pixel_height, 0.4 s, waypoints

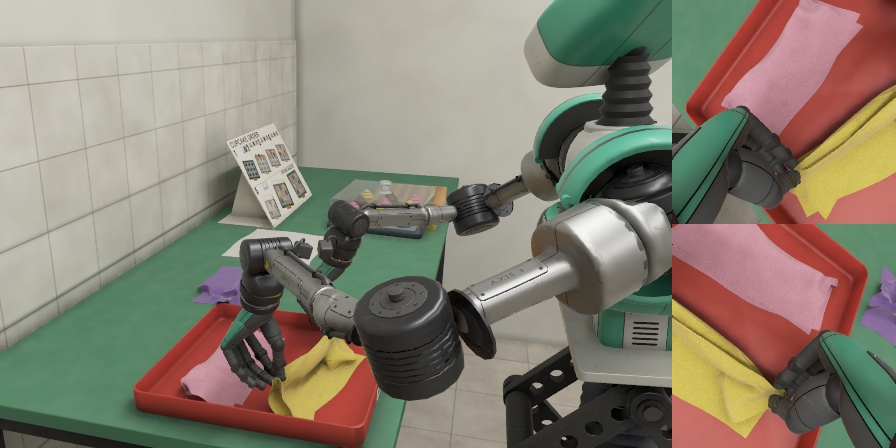R -3 539 1023, 34 93 -18, -88 37 28, 0, tips 16 31 123, 21 44 123, 4 43 123, -12 47 122, -28 88 110. L -94 526 847, 38 91 -16, 77 -40 -49, 0, tips 17 -31 123, 21 -46 124, 5 -43 123, -12 -47 122, -28 -49 110. Base. Camera 585, 1 30 95, 100 -2 0

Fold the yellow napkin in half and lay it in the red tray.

R327334037503502505500t503529487i498483490m500493496r500500500l501500500 L265380045504502507500t503464483i498519490m500506496r500499500l500500500 B500500500
